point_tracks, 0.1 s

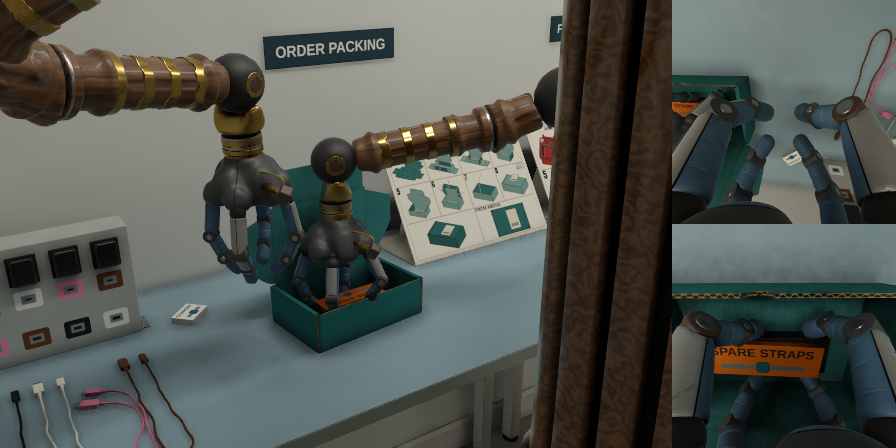R 8 154 1228, 4 94 34, -99 -2 17, 70, tips 0 -46 178, 45 -1 178, -2 44 178, -45 1 178. L -125 61 1012, 6 92 39, -16 40 -90, 43, tips 0 31 179, 31 0 179, 0 -31 179, -31 0 179. Base. Camera 590, -4 -94 -34
0: (336.4, 245.2, 1.188)
1: (362.5, 304.4, 1.221)
2: (315.8, 302.7, 1.236)
3: (0.000, -0.046, 0.178)
4: (0.045, -0.001, 0.178)
5: (-0.002, 0.044, 0.178)
6: (-0.045, 0.001, 0.178)
10: (247.2, 190.4, 0.965)
11: (250.2, 271.2, 0.984)
12: (260.9, 253.0, 1.041)
13: (0.000, 0.031, 0.179)
14: (0.031, 0.000, 0.179)
15: (0.000, -0.031, 0.179)
16: (-0.031, 0.000, 0.179)
base: (0.000, 0.000, 0.000)

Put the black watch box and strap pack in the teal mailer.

0: (336.6, 249.9, 1.190)
1: (358.6, 308.7, 1.225)
2: (319.6, 307.1, 1.238)
3: (0.000, -0.036, 0.175)
4: (0.031, 0.009, 0.173)
5: (0.009, 0.030, 0.173)
6: (-0.030, -0.009, 0.173)
10: (247.1, 190.5, 0.965)
11: (250.1, 271.2, 0.984)
12: (260.9, 253.1, 1.041)
13: (0.000, 0.032, 0.179)
15: (0.000, -0.032, 0.179)
